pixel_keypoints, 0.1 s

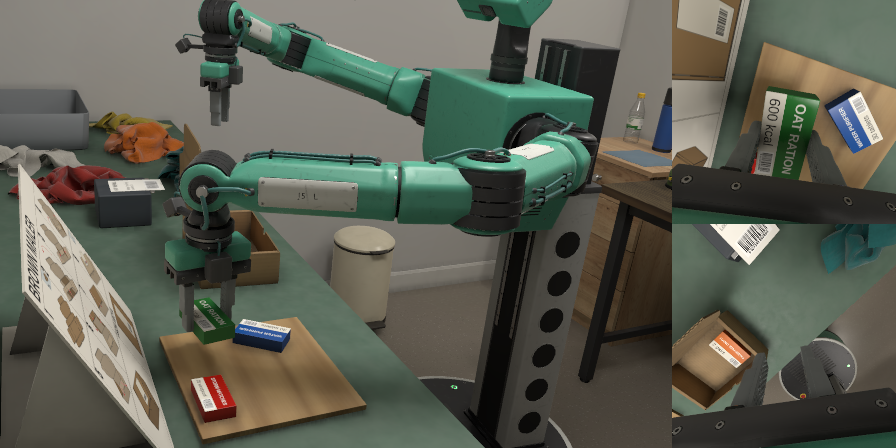R -249 -228 1493, -7 93 36, 20 -34 92, 36. L -187 136 1006, -9 93 36, 84 -13 53, 47. Base. Camera 1395, 8 -93 -35

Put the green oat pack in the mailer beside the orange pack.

R384256500379345500388337500 L384478531398582530366597527 B500500500
